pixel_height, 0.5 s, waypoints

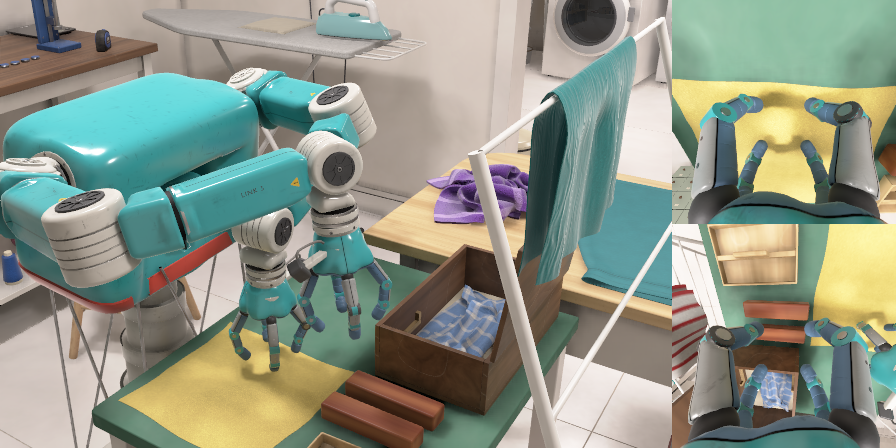R 9 568 889, 11 99 -8, -20 10 98, 62, tips 0 -38 123, 38 0 123, 0 38 123, -38 0 123. L -110 715 1029, 0 100 1, 98 0 20, 62, tips 0 38 123, 38 0 123, 0 -38 123, -38 0 124. Base. Camera 737, -1 44 90, 100 1 0

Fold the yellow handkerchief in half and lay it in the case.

R347316169500500500499t500500500i500500500m500500500r500500500 L270355010500500500499t500500500i500500500m500500500r500500500 B500500500
